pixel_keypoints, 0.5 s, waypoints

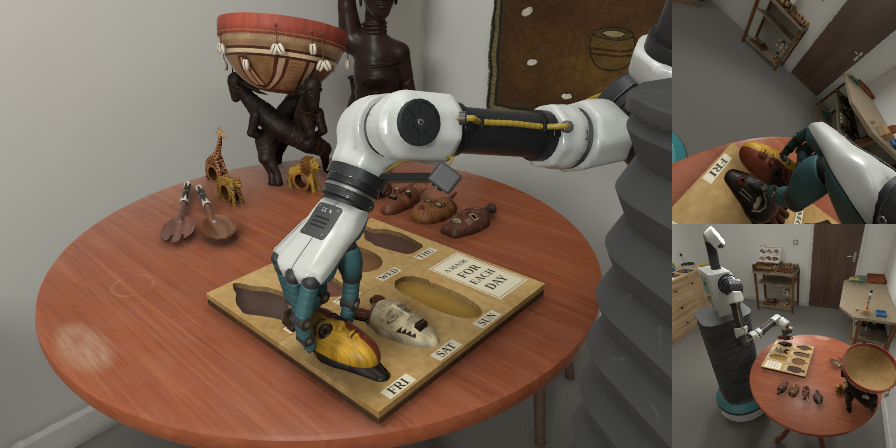R -11 114 605, 3 91 41, -67 32 -67, 29, tips 15 14 124, 15 72 125, 7 45 63, -10 42 56, -22 42 51. Base. Camera 436, -4 -90 -42

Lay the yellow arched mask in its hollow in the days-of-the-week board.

R482508495497647488476668505t503521496i502482496m500500500r500501500l500500500 B462482489
